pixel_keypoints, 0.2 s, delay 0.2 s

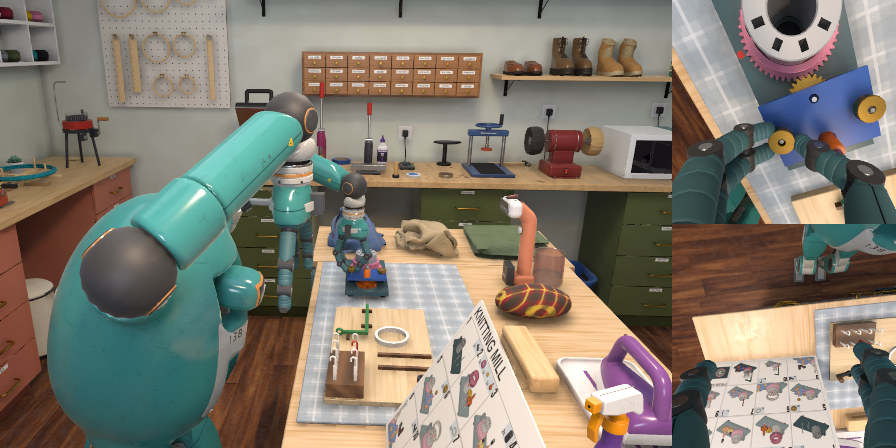R -63 81 803, 0 95 31, 9 -31 95, 126, tips 0 -75 146, 12 74 147, -12 74 147. L 46 120 1537, -1 95 30, 90 14 -42, 16, tips 0 17 144, 12 -17 146, -12 -16 146. Base. Camera 1540, 1 -95 -30

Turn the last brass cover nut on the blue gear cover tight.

R455464501 L516502501516563499514560502t500489496i500509497m500508497 B500500500
